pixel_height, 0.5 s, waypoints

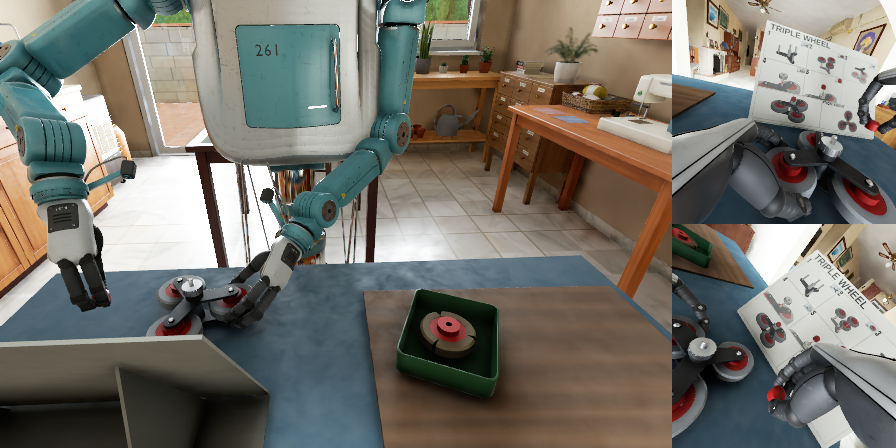R -346 337 410, 0 100 0, 39 0 -92, 14, tips 15 32 124, 24 63 125, 6 59 125. L -178 409 480, -80 57 -20, -25 -1 97, 72, tips 15 -6 124, 24 -92 126, 6 -93 125. Base. Camera 437, 0 48 88, 100 1 0

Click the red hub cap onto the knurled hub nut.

R171265116500499500487t501515495i499492498m500492497 L233298028498500500486t502471496i499515501m499516499 B500501500
